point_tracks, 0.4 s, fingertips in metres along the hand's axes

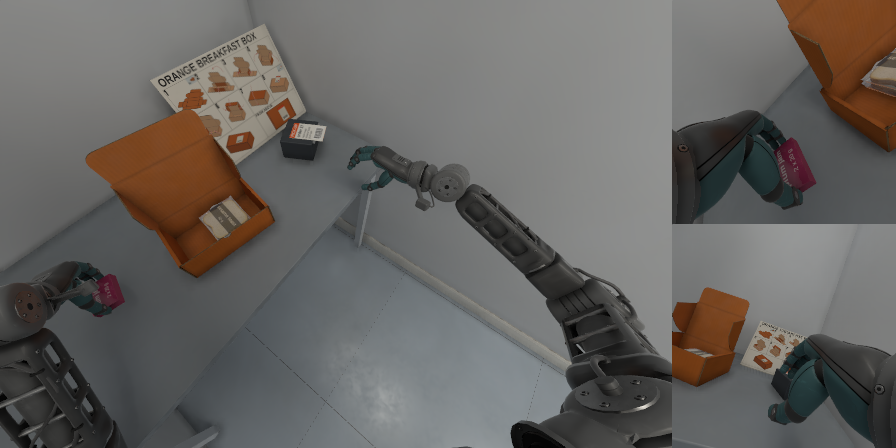R 62 -127 638, -64 20 74, -54 -81 -24, 50, tips 15 14 124, 21 79 125, 4 79 126, -13 80 121. L -494 144 503, -7 54 84, 64 67 -38, 71, tips 14 -4 124, 21 -89 125, 4 -90 126, -12 -84 122. Base. Camera 1435, 0 -49 -87
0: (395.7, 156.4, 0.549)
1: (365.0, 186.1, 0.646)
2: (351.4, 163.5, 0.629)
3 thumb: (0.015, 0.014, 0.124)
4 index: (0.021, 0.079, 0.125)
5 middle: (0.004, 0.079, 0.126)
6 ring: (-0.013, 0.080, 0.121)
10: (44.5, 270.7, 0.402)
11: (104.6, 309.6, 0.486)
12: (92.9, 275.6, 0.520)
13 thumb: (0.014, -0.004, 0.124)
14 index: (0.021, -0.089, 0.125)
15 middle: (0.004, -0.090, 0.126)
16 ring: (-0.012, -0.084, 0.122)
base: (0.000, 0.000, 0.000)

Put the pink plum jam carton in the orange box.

0: (395.8, 156.5, 0.549)
1: (365.1, 186.1, 0.646)
2: (351.5, 163.5, 0.629)
6 ring: (-0.013, 0.081, 0.122)
10: (108.0, 249.9, 0.421)
11: (152.7, 288.5, 0.507)
12: (143.1, 260.7, 0.537)
13 thumb: (0.015, -0.012, 0.125)
14 index: (0.021, -0.085, 0.125)
15 middle: (0.004, -0.087, 0.125)
16 ring: (-0.012, -0.083, 0.122)
